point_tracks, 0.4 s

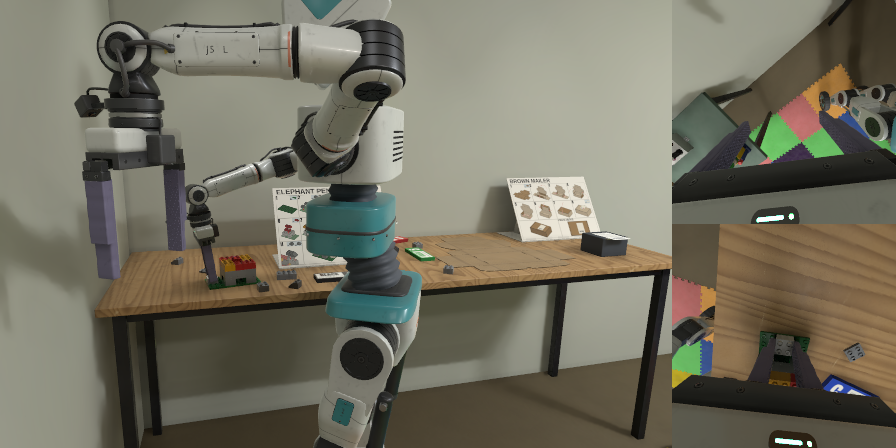R -387 161 1447, 12 96 25, -40 -18 90, 31. L -255 40 625, -1 98 20, 27 -19 95, 128. Base. Camera 1257, 1 -98 -20
0: (203.3, 238.1, 1.416)
1: (212.1, 277.1, 1.424)
2: (209.4, 272.5, 1.469)
10: (138.5, 163.4, 0.602)
11: (177.5, 240.6, 0.695)
12: (105.0, 268.6, 0.555)
base: (0.000, 0.000, 0.000)

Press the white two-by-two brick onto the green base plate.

0: (203.3, 238.4, 1.416)
1: (212.5, 278.1, 1.418)
2: (209.1, 272.2, 1.475)
10: (137.6, 163.1, 0.602)
11: (176.8, 240.4, 0.696)
12: (104.2, 268.3, 0.556)
